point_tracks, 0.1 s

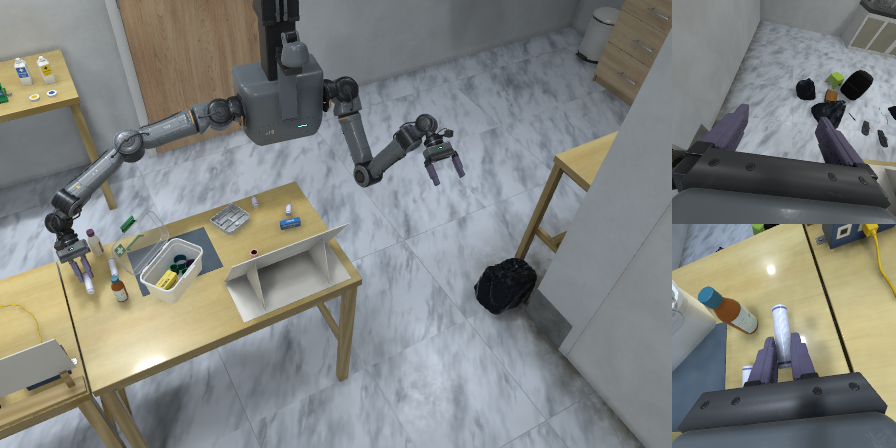R -864 183 1941, 38 91 13, -88 40 -23, 22. L 398 -163 1976, 36 92 -15, -90 30 -31, 94. Base. Camera 2465, 3 -67 -74
0: (69.6, 244.3, 1.925)
1: (91.0, 273.3, 1.946)
2: (79.1, 278.4, 1.936)
10: (434.9, 146.0, 1.994)
11: (434.4, 181.3, 1.958)
12: (461.5, 172.3, 1.994)
base: (0.000, 0.000, 0.000)

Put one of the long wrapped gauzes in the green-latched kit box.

0: (68.8, 235.2, 1.896)
1: (88.9, 265.7, 1.913)
2: (78.7, 269.7, 1.912)
10: (434.9, 146.0, 1.994)
11: (434.4, 181.2, 1.958)
12: (461.5, 172.3, 1.994)
